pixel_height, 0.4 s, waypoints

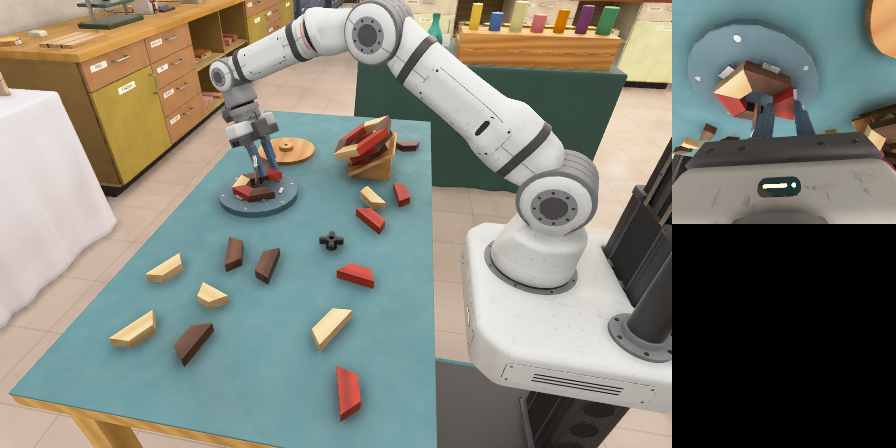R -161 457 846, 32 91 -27, 65 0 76, 27. Base. Camera 513, 0 59 81, 100 0 0

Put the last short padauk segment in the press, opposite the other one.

R267173042500500500473 B500500500
